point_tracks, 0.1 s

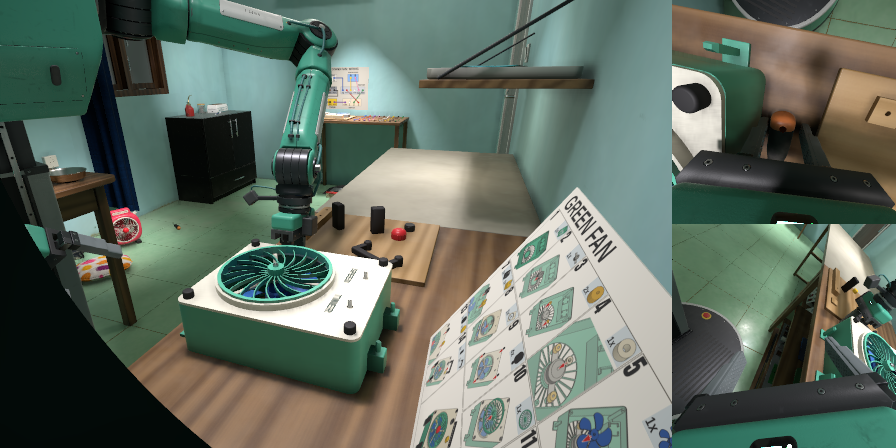R -396 78 595, 36 25 90, 78 -60 -15, 110. L -88 92 777, -4 97 22, 32 -20 93, 44. Base. Camera 1153, -1 -93 -37
0: (-2.8, 260.1, 0.487)
1: (58.0, 295.8, 0.604)
2: (114.2, 248.0, 0.585)
10: (293.4, 210.4, 0.750)
11: (298.9, 262.5, 0.807)
12: (285.9, 272.1, 0.747)
base: (0.000, 0.000, 0.000)

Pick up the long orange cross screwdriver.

0: (-2.8, 260.1, 0.487)
1: (58.0, 295.7, 0.604)
2: (114.2, 247.9, 0.585)
10: (293.3, 212.2, 0.751)
11: (298.8, 264.1, 0.808)
12: (285.8, 273.8, 0.749)
